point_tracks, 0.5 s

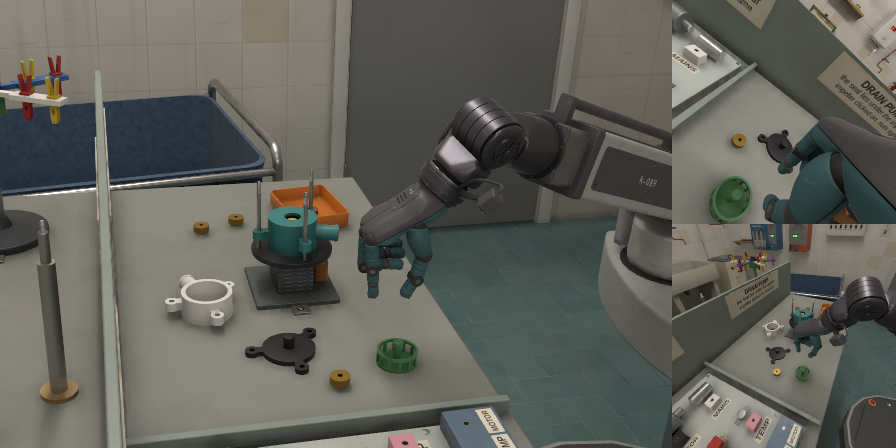R 66 81 1184, -4 91 42, -99 2 -14, 11, tips 15 25 122, 16 67 123, 7 36 86, -8 31 78, -18 32 70. Base. Camera 667, 4 -91 -42
0: (393.8, 199.8, 1.133)
1: (399.6, 286.6, 1.186)
2: (375.1, 287.4, 1.182)
3: (0.015, 0.025, 0.122)
4: (0.016, 0.067, 0.123)
5: (0.007, 0.036, 0.086)
6: (-0.008, 0.031, 0.078)
7: (-0.018, 0.032, 0.070)
base: (0.000, 0.000, 0.000)

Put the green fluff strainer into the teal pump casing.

0: (405.0, 236.9, 1.132)
1: (409.4, 322.7, 1.184)
2: (387.7, 322.8, 1.182)
3: (0.015, 0.028, 0.122)
5: (0.007, 0.036, 0.087)
6: (-0.009, 0.031, 0.078)
7: (-0.018, 0.032, 0.071)
